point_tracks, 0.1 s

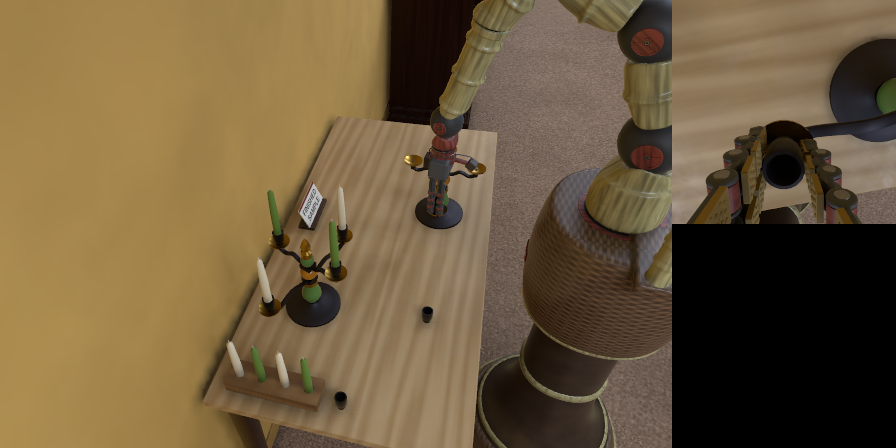R 292 -59 1473, 5 72 70, 41 -65 64, 28. Base. Camera 1177, -5 -71 -70
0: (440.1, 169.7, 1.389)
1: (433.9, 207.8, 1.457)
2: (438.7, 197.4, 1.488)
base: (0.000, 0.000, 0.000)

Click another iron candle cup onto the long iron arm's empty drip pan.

0: (440.1, 171.0, 1.392)
1: (435.2, 205.7, 1.470)
2: (437.2, 201.3, 1.483)
